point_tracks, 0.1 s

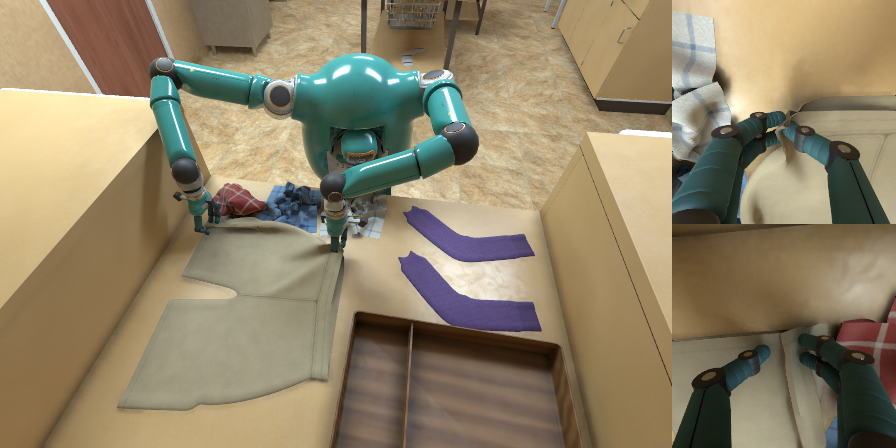R -410 4 1137, 0 63 77, 22 -76 62, 31, tips 0 -24 145, 12 23 147, -12 25 146. L 8 63 1023, 5 64 76, -22 75 -62, 0, tips 0 7 142, 12 -6 144, -12 -7 145. Base. Camera 878, -5 -64 -77
0: (197.8, 199.0, 1.044)
1: (205.6, 230.3, 1.122)
2: (212.5, 218.4, 1.153)
3: (0.000, -0.024, 0.145)
4: (0.012, 0.023, 0.147)
5: (-0.012, 0.025, 0.146)
10: (335.8, 217.6, 0.931)
11: (336.9, 247.1, 1.017)
12: (338.3, 241.7, 1.029)
13: (0.000, 0.007, 0.142)
14: (0.012, -0.006, 0.144)
15: (-0.012, -0.007, 0.145)
base: (0.000, 0.000, 0.000)

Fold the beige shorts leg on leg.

0: (197.5, 196.7, 1.041)
1: (205.0, 228.9, 1.116)
2: (212.6, 215.8, 1.151)
3: (0.000, -0.027, 0.146)
4: (0.012, 0.026, 0.147)
5: (-0.012, 0.026, 0.146)
10: (335.8, 217.5, 0.931)
11: (337.0, 247.1, 1.017)
12: (338.4, 241.7, 1.029)
13: (0.000, -0.008, 0.134)
14: (0.012, 0.006, 0.138)
15: (-0.012, 0.006, 0.139)
